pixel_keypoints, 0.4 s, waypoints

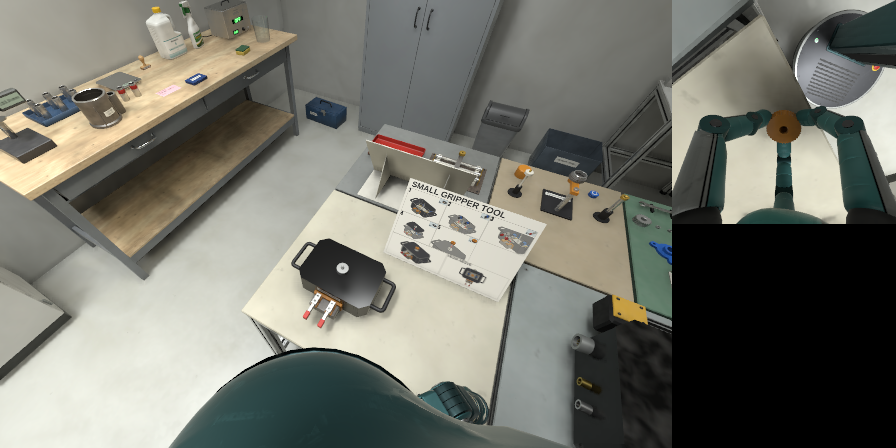R 289 492 726, 0 61 79, -100 2 -2, 32, tips 0 -25 150, 21 12 150, -20 11 149. Base. Head -12 52. Camera 913, 0 -62 -79

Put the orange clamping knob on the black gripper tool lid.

R590710527580689554567695551t500527486i465480475m533482477 B500500500 E499501
